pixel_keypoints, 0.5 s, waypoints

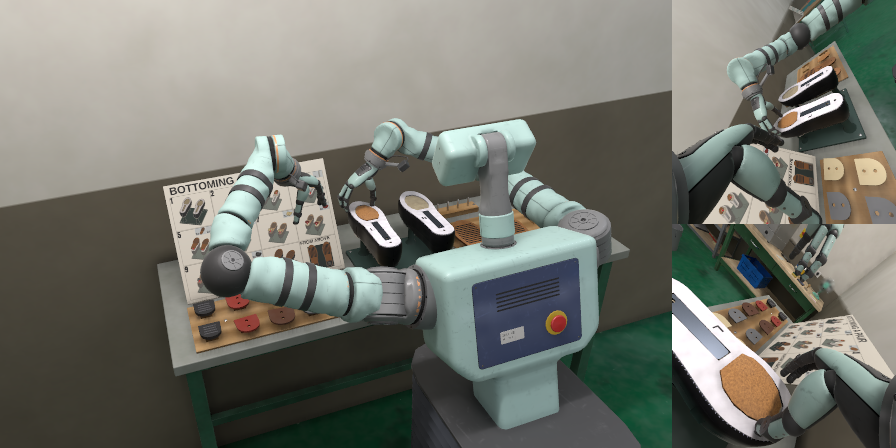R 62 -49 1561, 4 86 51, -94 20 -27, 58, tips 13 4 104, 17 75 105, 3 75 105. L -61 -30 1359, 4 86 51, -58 44 -69, 81, tips 13 10 103, 18 -89 104, 3 -90 105. Base. Camera 913, -4 -86 -51

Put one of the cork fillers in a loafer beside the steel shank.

R527408503540466503515473504t500501500i500500500m500500500 L470408500459493500486466500t500500500i500500500m500500500 B500500500
